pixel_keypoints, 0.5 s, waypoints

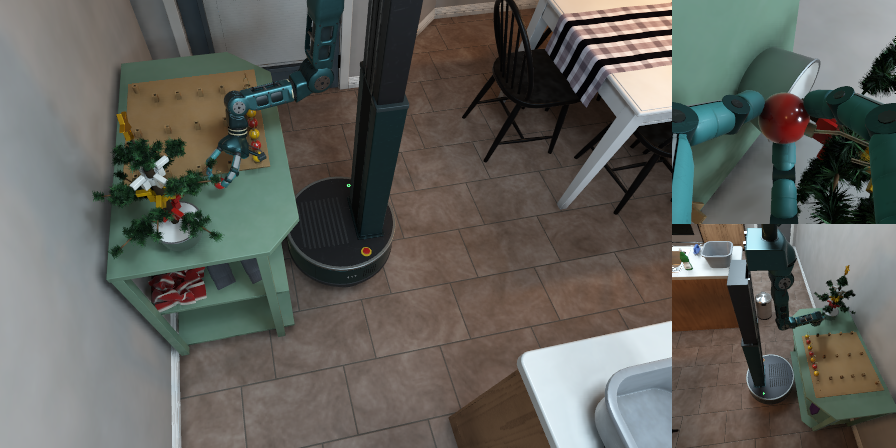R -360 -134 1396, -35 94 -6, -30 -17 -94, 33, tips 0 -25 152, 21 12 152, -22 13 152. Base. Camera 2048, 2 -53 -85

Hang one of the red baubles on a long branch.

R400388494383440481375431493t500508497i490494496m510494496
